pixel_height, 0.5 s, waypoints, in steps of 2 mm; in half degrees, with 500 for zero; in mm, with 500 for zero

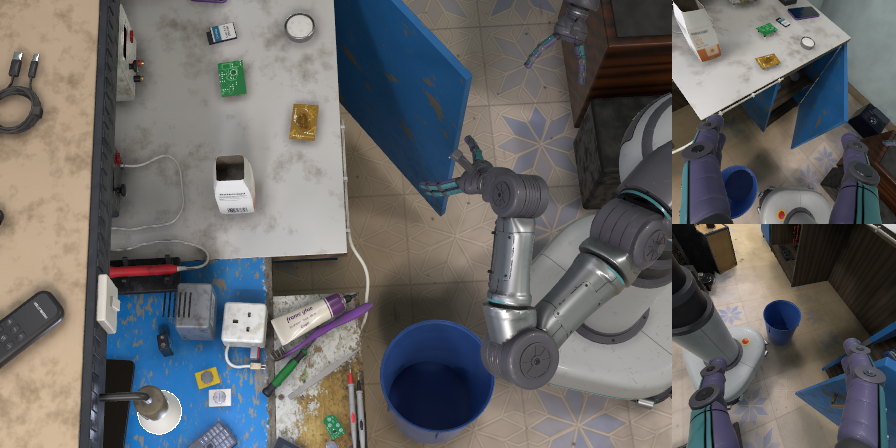R 350 1576 914, -31 62 -72, -95 -17 26, 83, tips 0 -50 96, 8 49 97, -8 49 97. L 137 1395 649, -49 65 58, 66 -16 73, 83, tips 0 50 96, 8 -49 97, -8 -49 97. Camera 2367, -2 93 37, 100 2 0

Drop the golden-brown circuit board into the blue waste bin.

R547089361 L444182451
